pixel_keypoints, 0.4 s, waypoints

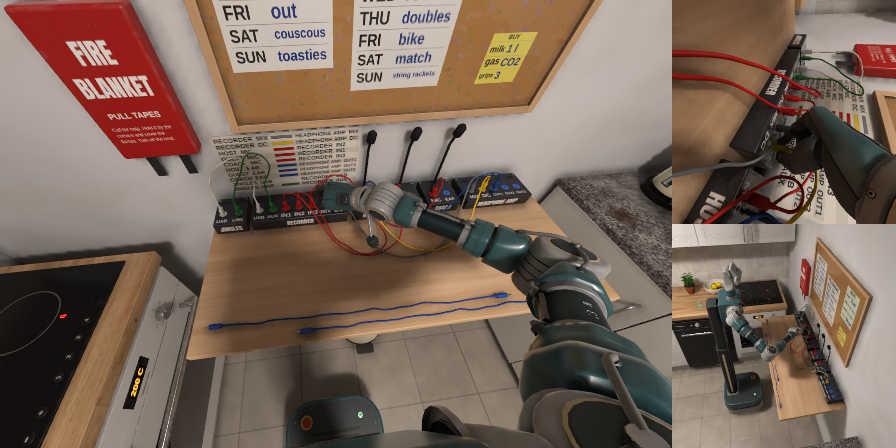R 2 -77 745, -1 -22 98, -100 0 -1, 0, tips 12 38 124, 16 57 126, 6 45 63, -11 43 56, -22 42 51. Base. Head -7 52. Camera 1528, 0 -62 -78

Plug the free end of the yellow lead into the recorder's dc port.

R500469500504461500495461500t504500499i500499497m500498507r501498506l501498505 B500500500
